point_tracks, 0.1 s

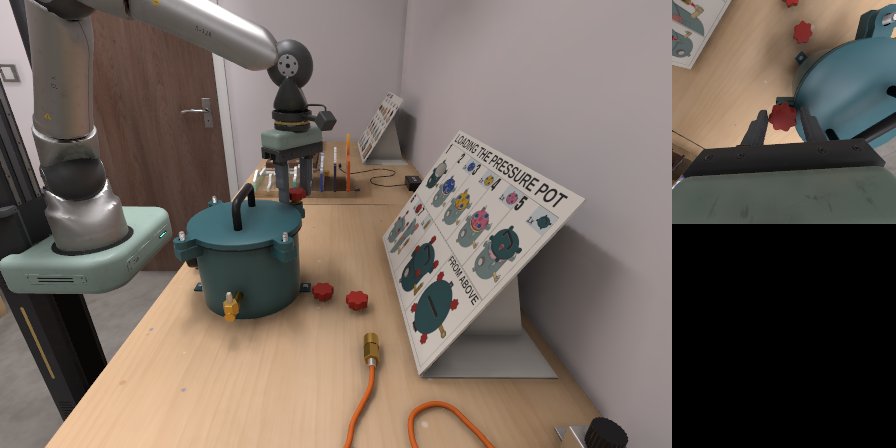R -79 -60 676, -1 91 42, -64 32 -70, 47. Base. Camera 396, 1 -91 -42
0: (291.6, 128.0, 0.626)
1: (306.2, 187.4, 0.699)
2: (281.3, 196.2, 0.653)
base: (0.000, 0.000, 0.000)

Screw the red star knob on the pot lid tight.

0: (291.6, 128.3, 0.626)
1: (305.0, 189.1, 0.692)
2: (282.9, 194.8, 0.661)
